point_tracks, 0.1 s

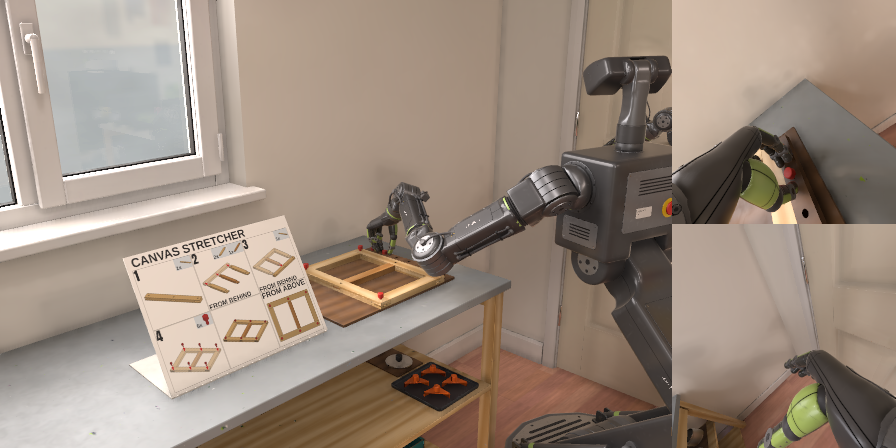R 850 -218 2051, -78 60 20, 17 -9 98, 96, tips 15 -12 123, 21 106 124, 4 106 125, -13 107 122, -28 104 102. L 151 79 1986, 2 95 30, 68 20 -71, 27, tips 15 -26 124, 24 -68 126, 7 -67 125, -10 -40 66, -21 -39 59. Base. Camera 712, -2 -95 -30
0: (631.8, 131.7, 2.028)
1: (603.8, 154.9, 1.994)
2: (595.4, 155.3, 2.108)
3: (0.015, -0.012, 0.123)
4: (0.021, 0.106, 0.124)
5: (0.004, 0.106, 0.125)
6: (-0.013, 0.107, 0.122)
7: (-0.028, 0.104, 0.102)
10: (383.3, 211.2, 1.951)
11: (388.9, 250.0, 1.970)
12: (378.0, 246.5, 2.003)
13: (0.015, -0.026, 0.124)
14: (0.024, -0.068, 0.126)
15: (0.007, -0.067, 0.125)
16: (-0.010, -0.040, 0.066)
17: (-0.021, -0.039, 0.059)
base: (0.000, 0.000, 0.000)

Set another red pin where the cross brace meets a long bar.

0: (631.8, 131.7, 2.028)
1: (603.7, 154.9, 1.995)
2: (595.3, 155.3, 2.108)
10: (383.2, 211.2, 1.951)
11: (387.7, 249.7, 1.973)
12: (379.0, 246.9, 1.999)
13: (0.015, -0.031, 0.124)
14: (0.024, -0.062, 0.126)
15: (0.007, -0.062, 0.125)
